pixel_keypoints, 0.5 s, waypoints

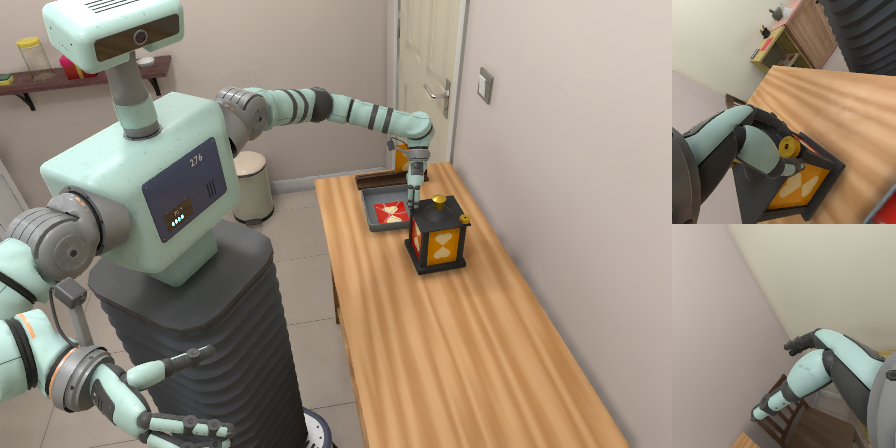R -121 166 484, 91 -6 40, 36 57 -74, 81, tips 13 -10 103, 18 89 104, 3 90 105. L 217 -65 1377, 6 77 64, 8 -64 76, 34, tips 13 -16 105, 20 -63 105, 5 -63 105. Base. Camera 1008, -6 -77 -63

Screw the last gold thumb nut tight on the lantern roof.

R241782502368687501386811501 L577411501566458498584470504t500500500i500500500m500501500 B500500500
